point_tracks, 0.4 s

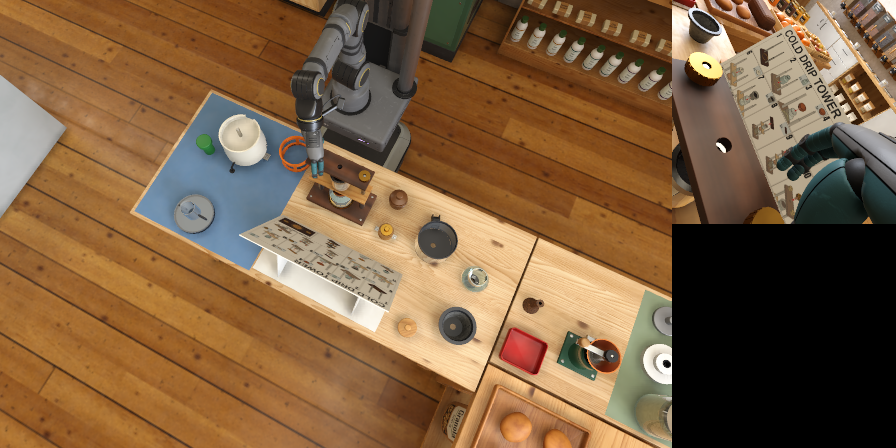R -46 -165 1167, 2 28 96, 2 96 -28, 63, tips 2 -3 103, 17 72 106, 3 73 105. Base. Camera 1346, -3 -28 -96
0: (314.6, 139.5, 1.051)
1: (317.4, 146.2, 1.178)
2: (317.8, 175.1, 1.155)
3: (0.002, -0.003, 0.103)
4: (0.017, 0.072, 0.106)
5: (0.003, 0.073, 0.105)
base: (0.000, 0.000, 0.000)

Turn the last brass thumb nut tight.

0: (313.2, 152.5, 1.042)
1: (314.5, 159.2, 1.168)
2: (318.4, 185.8, 1.147)
3: (0.017, 0.005, 0.104)
